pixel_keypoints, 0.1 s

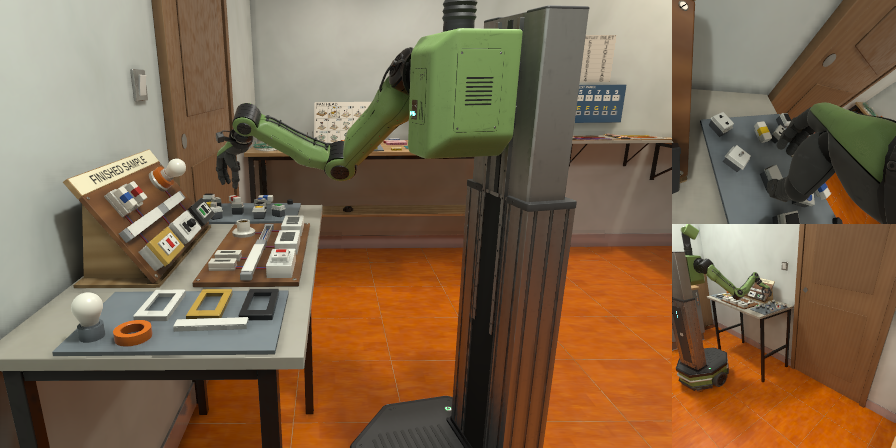R -312 -124 1429, 1 92 38, -62 -29 73, 42, tips 15 18 124, 24 75 126, 7 75 125, -10 40 66. Base. Camera 1200, -1 -96 -28

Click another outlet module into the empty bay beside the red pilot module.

R385372529394433531385426530t500500500i500500500m500500500r500500500 B500500500
